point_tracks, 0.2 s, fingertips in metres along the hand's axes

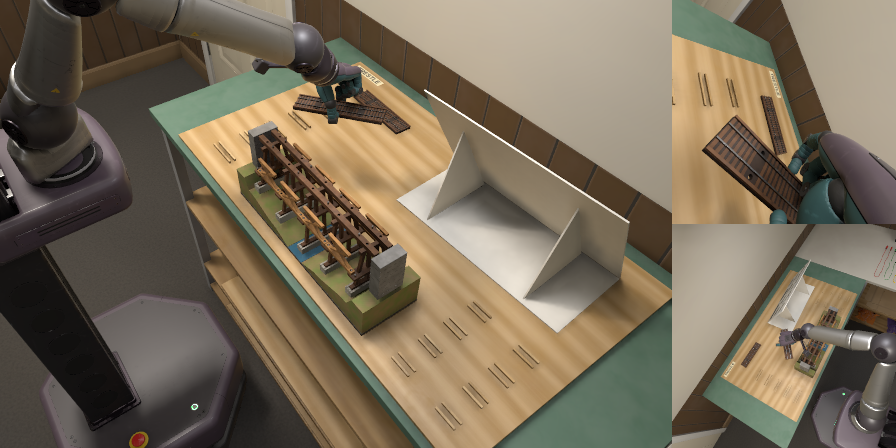R 11 -227 1118, 25 69 68, 27 -72 64, 25, tips 17 20 106, 16 74 107, 7 45 63, -10 42 56, -22 42 51. Base. Camera 861, 0 -67 -74
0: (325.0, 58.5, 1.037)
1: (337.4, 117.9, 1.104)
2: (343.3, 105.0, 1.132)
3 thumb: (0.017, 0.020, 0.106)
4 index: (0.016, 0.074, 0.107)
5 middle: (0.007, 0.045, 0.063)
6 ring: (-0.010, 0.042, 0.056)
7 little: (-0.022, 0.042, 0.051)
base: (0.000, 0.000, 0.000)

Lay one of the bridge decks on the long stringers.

0: (327.9, 73.9, 0.987)
1: (339.1, 134.3, 1.056)
2: (345.5, 125.8, 1.073)
3 thumb: (0.016, 0.027, 0.105)
4 index: (0.018, 0.066, 0.105)
5 middle: (0.007, 0.044, 0.063)
6 ring: (-0.011, 0.042, 0.057)
